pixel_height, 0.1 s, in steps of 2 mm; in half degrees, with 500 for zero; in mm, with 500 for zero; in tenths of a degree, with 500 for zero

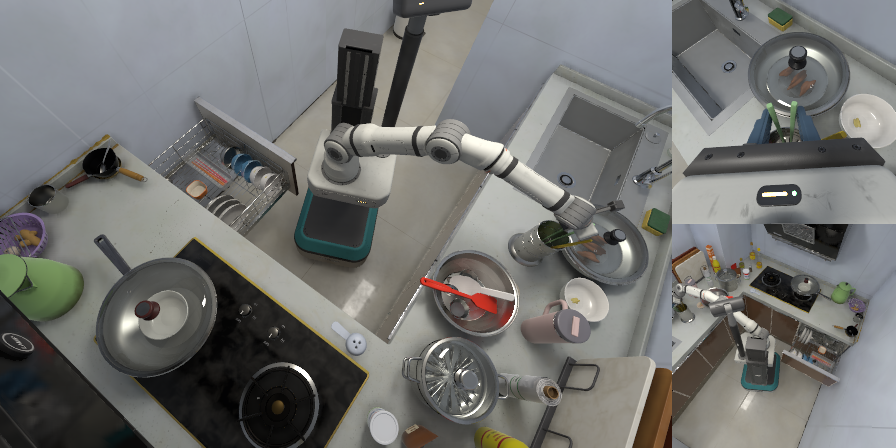R 803 850 381, 70 70 15, 21 -1 -98, 35. Base. Camera 1857, 3 92 40, 100 -3 0

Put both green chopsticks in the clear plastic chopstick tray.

R581224504500500500475 B500500500
